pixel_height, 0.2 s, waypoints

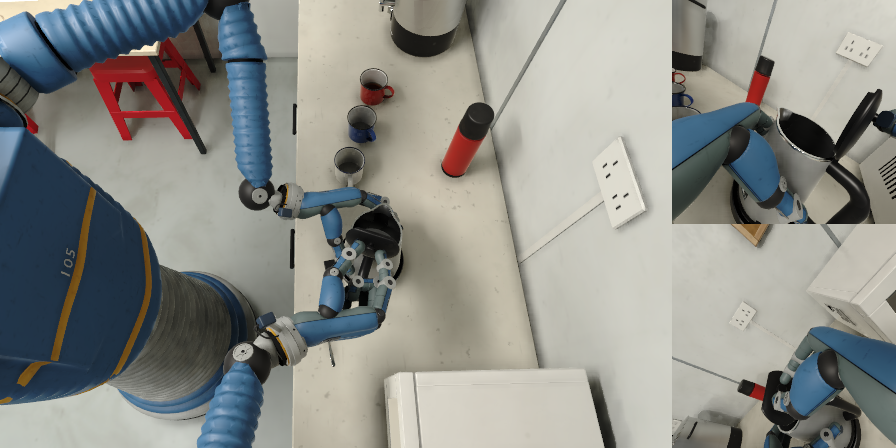R 67 810 273, 30 16 94, 92 21 -33, 9, tips 29 50 198, 29 99 199, 11 72 101, -18 69 90. L 90 986 363, 57 58 -59, -72 0 -69, 140, tips 27 9 198, 37 -155 200, 7 -158 199, -22 -156 194. Camera 1102, 0 92 39, 100 0 0

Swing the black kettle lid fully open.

R367255292500500500501t499498500i500501500m500499503r500499502 L370244116500500500505t500502500i500497500m500498500r500497500
